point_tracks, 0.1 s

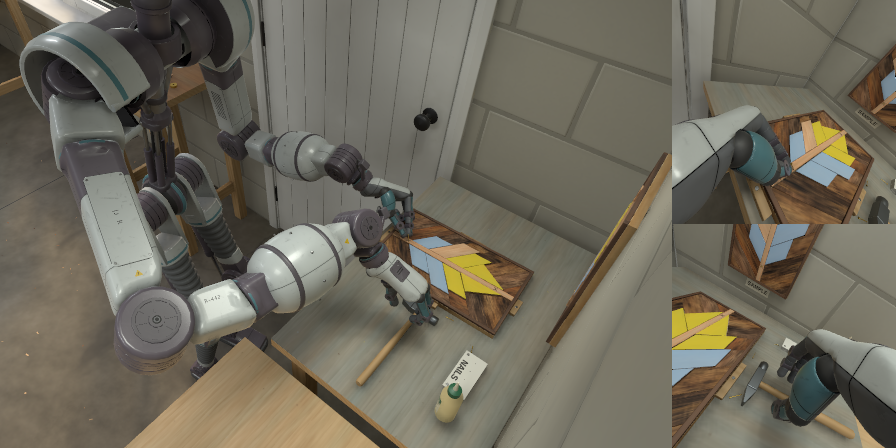R 162 193 1155, 7 66 75, 79 43 -45, 39, tips 21 28 153, 34 87 155, 9 88 154. L 191 18 1363, 27 96 -11, -87 20 -44, 0, tips 21 -52 153, 25 -65 155, 9 -54 88. Base. Camera 1897, 3 -69 -73
0: (406.7, 276.0, 1.065)
1: (393.8, 299.6, 1.168)
2: (415.5, 312.3, 1.141)
3: (0.021, 0.028, 0.153)
4: (0.034, 0.087, 0.155)
5: (0.009, 0.088, 0.154)
10: (391.8, 188.2, 1.376)
11: (401.4, 230.3, 1.359)
12: (407.3, 228.8, 1.368)
13: (0.021, -0.052, 0.153)
14: (0.025, -0.065, 0.155)
15: (0.009, -0.054, 0.088)
base: (0.000, 0.000, 0.000)

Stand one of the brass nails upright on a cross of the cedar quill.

0: (407.5, 278.8, 1.065)
1: (393.9, 305.8, 1.162)
2: (415.2, 318.9, 1.133)
5: (0.009, 0.087, 0.154)
10: (391.9, 188.3, 1.376)
11: (401.4, 230.4, 1.359)
12: (407.3, 228.8, 1.368)
13: (0.021, -0.054, 0.152)
14: (0.025, -0.063, 0.154)
